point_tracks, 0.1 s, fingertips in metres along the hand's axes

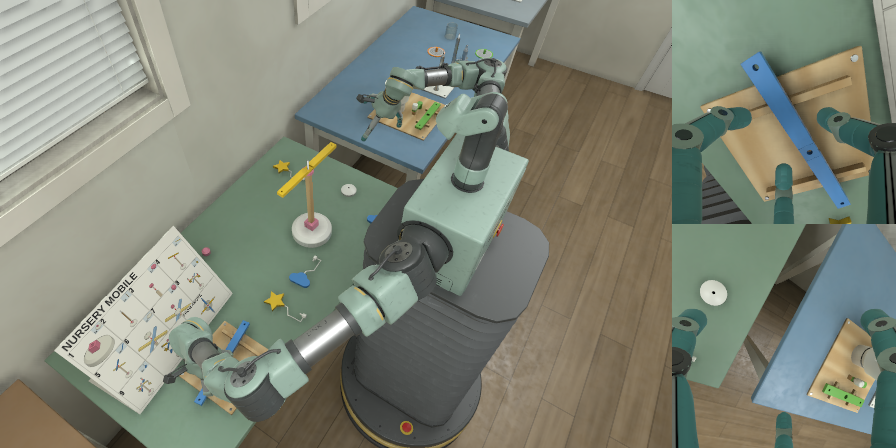R 138 -351 1563, -22 27 94, 53 -77 35, 142, tips 0 -82 147, 71 41 147, -71 41 147. L -336 405 1243, -1 61 79, -92 -32 23, 68, tips 0 42 147, 36 -21 147, -37 -21 147. Base. Camera 1298, 0 -62 -79
0: (387.2, 101.4, 1.451)
1: (363.5, 136.6, 1.534)
2: (387.2, 103.5, 1.592)
3 thumb: (0.000, -0.082, 0.147)
4 index: (0.071, 0.041, 0.147)
5 middle: (-0.071, 0.041, 0.147)
10: (201.1, 356.1, 1.148)
11: (196.9, 366.5, 1.253)
12: (224.8, 379.4, 1.233)
13 thumb: (0.000, 0.042, 0.147)
14 index: (0.036, -0.021, 0.147)
15 middle: (-0.037, -0.021, 0.147)
base: (0.000, 0.000, 0.000)

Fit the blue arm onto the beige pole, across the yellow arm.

0: (387.2, 101.4, 1.451)
1: (363.4, 136.6, 1.534)
2: (387.1, 103.5, 1.592)
10: (201.3, 356.1, 1.149)
11: (197.4, 366.7, 1.254)
12: (224.6, 379.2, 1.234)
13 thumb: (0.000, 0.040, 0.147)
14 index: (0.034, -0.020, 0.147)
15 middle: (-0.034, -0.020, 0.147)
